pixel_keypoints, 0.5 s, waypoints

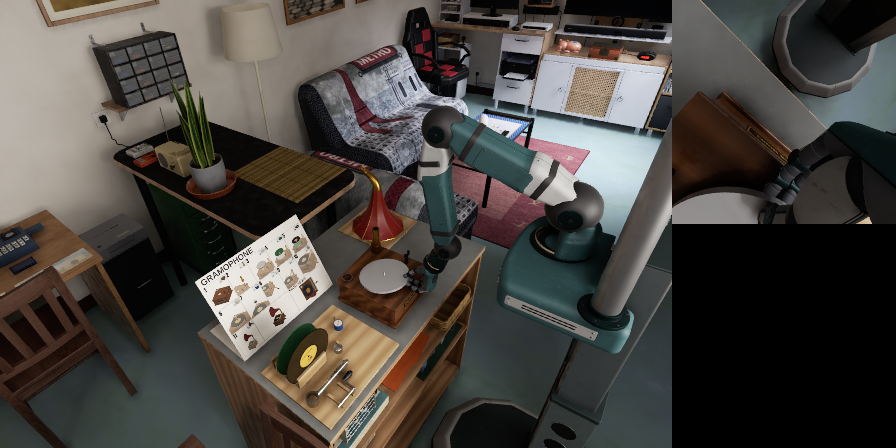R 239 182 1348, -65 13 75, 42 88 22, 5, tips 16 35 125, 24 54 126, 7 56 125. Base. Camera 1107, -7 -79 -60

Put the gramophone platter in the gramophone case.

R606579493574577495579591495t499499500i500504500m499503500 B500500500
